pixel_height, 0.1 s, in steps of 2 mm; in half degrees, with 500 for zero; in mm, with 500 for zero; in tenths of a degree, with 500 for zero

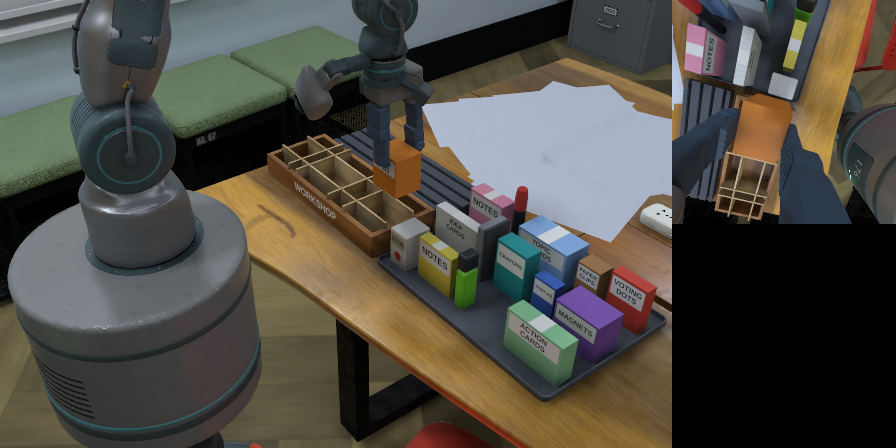R 58 602 1032, 0 100 -1, -83 0 -56, 51. Base. Camera 1556, -2 58 82, 100 3 0

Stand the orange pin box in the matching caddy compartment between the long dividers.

R363145473501500500497 B500500500
